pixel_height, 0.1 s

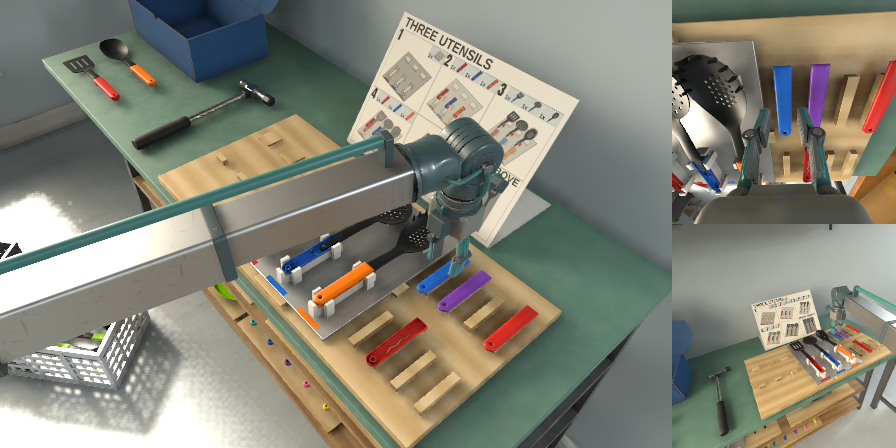R 184 701 610, 0 100 0, 63 0 -77, 35. Base. Camera 776, 0 71 70, 100 0 0

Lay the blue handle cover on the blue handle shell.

R444264058 B500500500
